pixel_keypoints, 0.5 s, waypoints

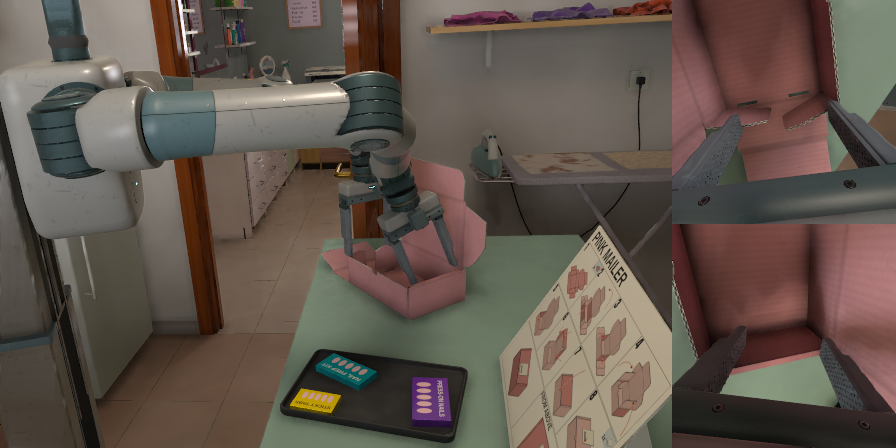R 211 102 1271, 39 85 34, 86 -47 19, 89. L 80 51 1430, 5 95 32, -88 20 -44, 103. Base. Camera 610, -6 -94 -33

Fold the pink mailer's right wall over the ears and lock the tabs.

R592485483576573474613553494 L530467504509545504553528506 B500500500
